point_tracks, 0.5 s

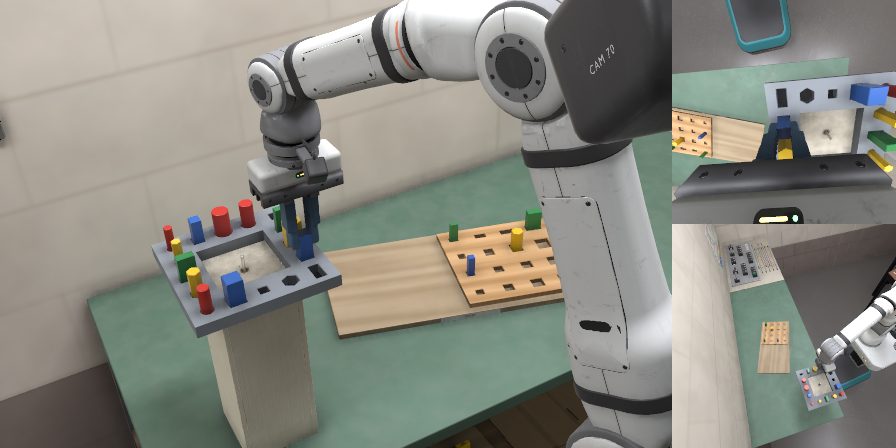R -44 15 1051, 7 83 56, -89 30 -33, 17. Camera 1738, -7 -82 -56
0: (292.6, 155.4, 0.984)
1: (314.3, 230.2, 1.057)
2: (289.0, 238.7, 1.045)

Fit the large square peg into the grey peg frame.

0: (292.7, 158.0, 0.986)
1: (322.1, 229.8, 1.063)
2: (281.2, 243.7, 1.043)
